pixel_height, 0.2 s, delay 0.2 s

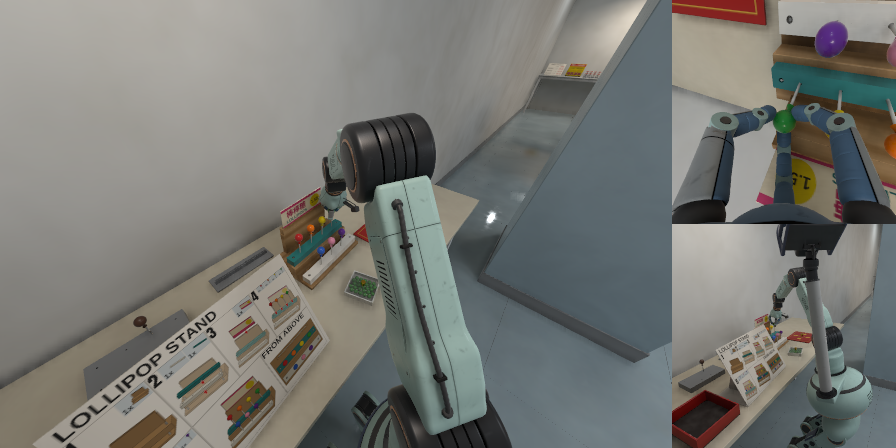R -17 507 702, -8 89 45, -91 12 -39, 21, tips 0 -19 146, 16 9 146, -16 9 146. Base. Camera 670, 0 63 77, 100 0 0

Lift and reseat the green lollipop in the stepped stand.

R331211155500500500485t500507497i492495496m508494496
